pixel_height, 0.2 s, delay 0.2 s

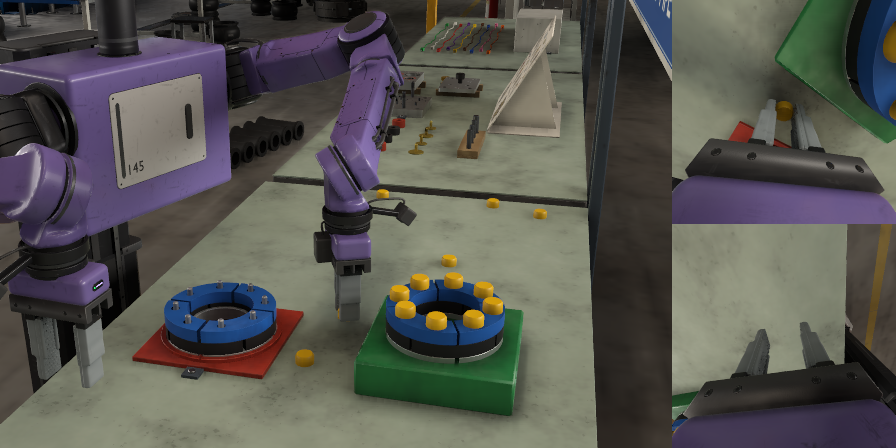R -293 481 803, 0 100 0, -95 0 32, 44. L 15 549 1086, 0 100 0, 17 0 -99, 25. Base. Camera 595, 0 36 93, 100 0 0

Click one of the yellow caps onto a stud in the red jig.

R069367114 L306266101500504500475 B500500500
